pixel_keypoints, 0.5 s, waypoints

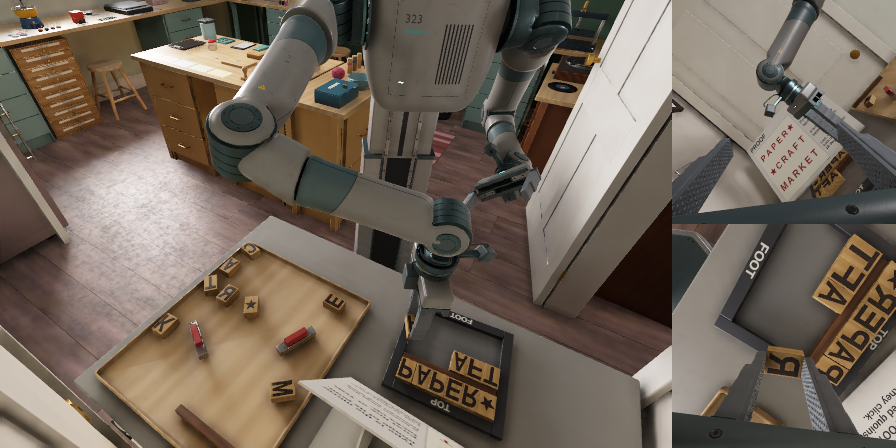R 160 196 707, -3 74 67, -4 67 -74, 44. L 343 -42 772, -54 43 -72, -68 28 67, 128. Base. Camera 1530, 2 -75 -66

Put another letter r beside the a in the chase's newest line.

R628621470614659466608693479 L665441500623485500690453500 B500500500
